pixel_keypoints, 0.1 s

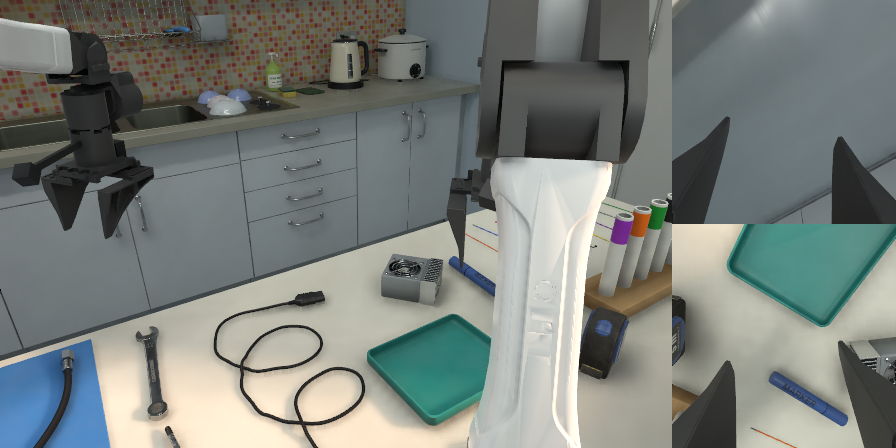R 193 46 579, 0 92 39, -96 -10 25, 75. L -380 4 726, -2 90 43, -95 -15 28, 75. Camera 412, -3 -90 -43

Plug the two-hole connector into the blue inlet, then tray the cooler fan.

R670412502698563500616546504 L236391500231498501278511501
